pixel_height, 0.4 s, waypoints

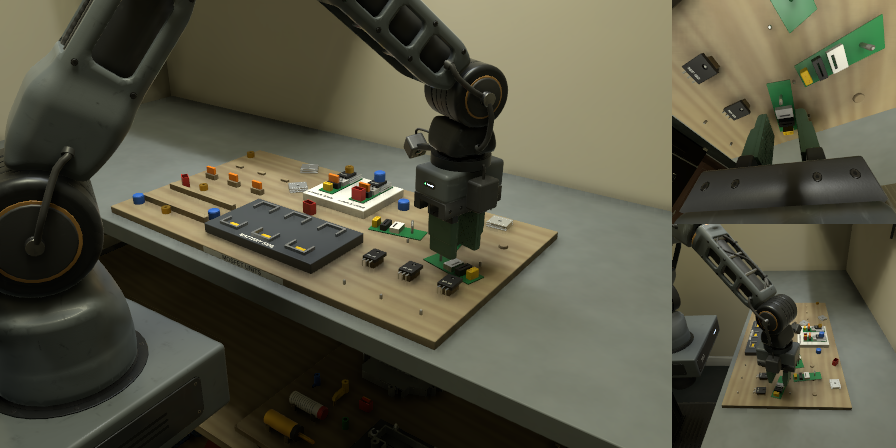R 141 373 730, 0 100 0, 81 0 59, 30. Base. Camera 426, -1 43 90, 100 2 0

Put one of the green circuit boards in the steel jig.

R453256029 B500500500
